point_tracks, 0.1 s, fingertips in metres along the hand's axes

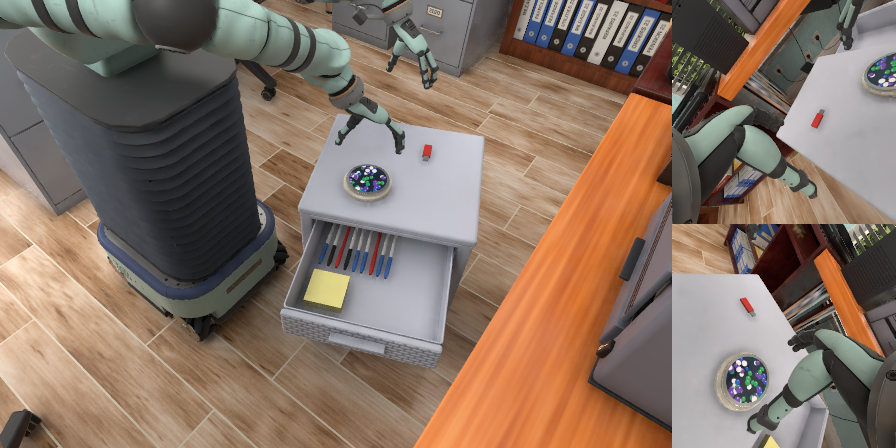R 64 -154 892, -7 69 72, 100 9 1, 81, tips 13 -19 99, 18 98 99, 4 98 101. L 159 -325 999, -2 64 77, -79 -48 38, 81, tips 13 10 103, 18 -89 104, 3 -90 105. Camera 1260, 0 -65 -76
0: (375.9, 89.2, 0.806)
1: (342.0, 142.1, 0.892)
2: (393.1, 146.8, 0.893)
3 thumb: (0.013, -0.019, 0.099)
4 index: (0.018, 0.098, 0.099)
5 middle: (0.004, 0.098, 0.101)
10: (416.1, 21.2, 0.907)
11: (388.5, 66.9, 1.018)
12: (427.5, 83.2, 0.980)
13 thumb: (0.013, 0.010, 0.103)
14 index: (0.018, -0.089, 0.104)
15 middle: (0.003, -0.090, 0.105)

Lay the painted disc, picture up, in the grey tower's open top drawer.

0: (375.4, 98.3, 0.820)
1: (342.1, 149.4, 0.906)
2: (392.3, 154.1, 0.907)
5 middle: (0.003, 0.098, 0.101)
10: (414.9, 30.5, 0.921)
11: (387.8, 74.6, 1.032)
12: (426.3, 90.8, 0.994)
